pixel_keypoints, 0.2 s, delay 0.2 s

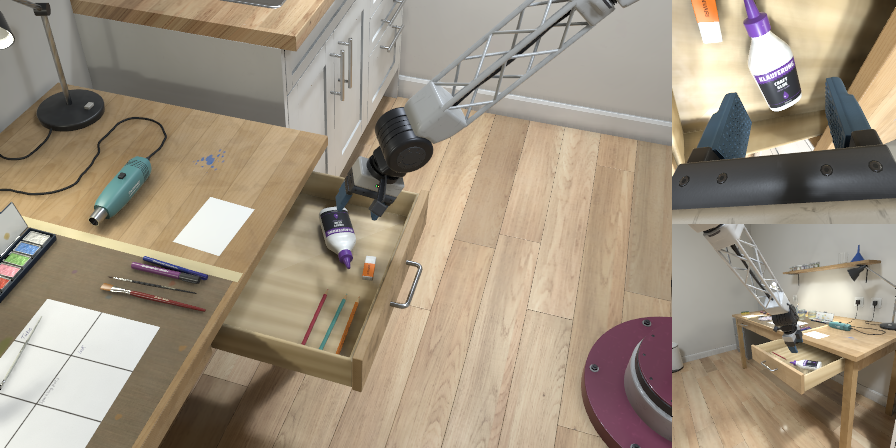R 45 -37 1532, -43 63 64, -90 -24 -37, 68. Camera 1148, -1 -74 -68

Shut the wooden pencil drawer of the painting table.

R585432491559504478531478478
